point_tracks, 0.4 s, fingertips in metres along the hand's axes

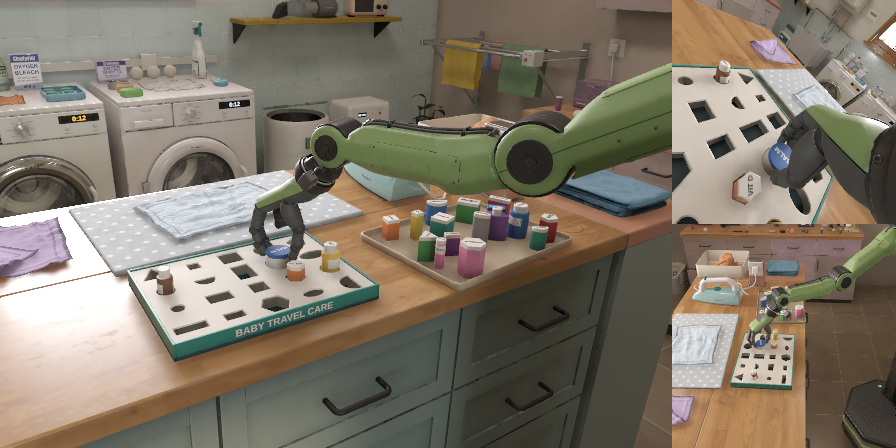R -95 43 970, -1 92 39, -86 -21 47, 38, tips 15 20 124, 24 73 125, 6 73 125, -10 43 56. Base. Camera 467, 2 -92 -39
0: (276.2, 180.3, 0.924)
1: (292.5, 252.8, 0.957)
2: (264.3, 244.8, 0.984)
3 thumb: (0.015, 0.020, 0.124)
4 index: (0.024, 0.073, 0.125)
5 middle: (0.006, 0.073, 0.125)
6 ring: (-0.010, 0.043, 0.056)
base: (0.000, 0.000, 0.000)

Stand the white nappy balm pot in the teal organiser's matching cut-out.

0: (276.5, 184.3, 0.926)
1: (289.0, 255.4, 0.963)
2: (268.1, 249.4, 0.983)
3 thumb: (0.016, 0.032, 0.122)
4 index: (0.023, 0.068, 0.125)
5 middle: (0.006, 0.068, 0.124)
6 ring: (-0.010, 0.042, 0.056)
